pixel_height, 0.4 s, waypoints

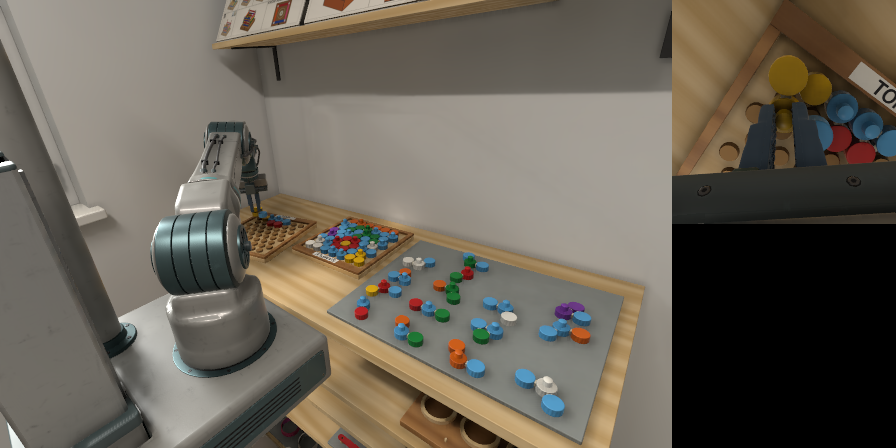R -330 450 1198, -3 99 15, 99 1 15, 12. Base. Camera 524, -4 41 91, 100 9 0

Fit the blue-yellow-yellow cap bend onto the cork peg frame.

R254207074500500500488 B500500500
